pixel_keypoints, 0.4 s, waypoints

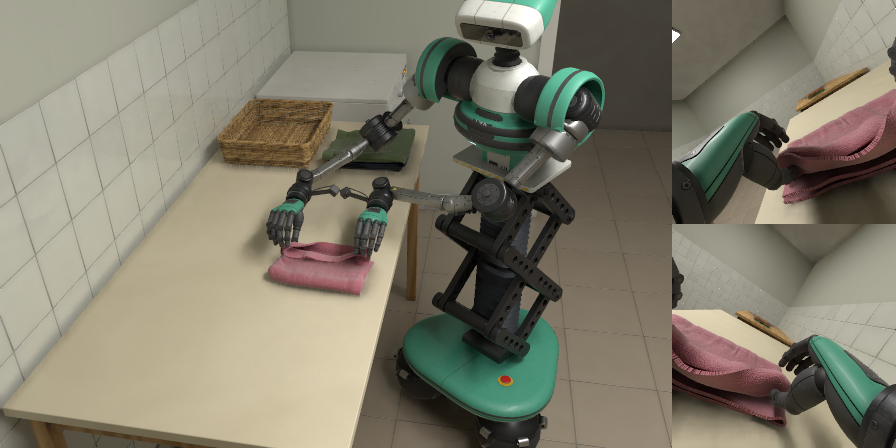R -126 53 1845, -8 98 -18, -31 -20 -93, 38, tips 15 20 124, 21 73 126, 4 74 125, -13 73 121, -27 76 109. L 63 73 1793, -20 97 -16, 15 19 97, 38, tips 15 -21 124, 21 -73 125, 4 -73 125, -13 -74 122, -28 -75 109. Base. Camera 1046, -4 -86 -52

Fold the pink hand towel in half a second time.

R461452514462518518453513514t500500500i500500500m500500500r499500501l500500500 L535463514527530514525527519t500500500i500500500m500500500r500499500l500500500 B500500500
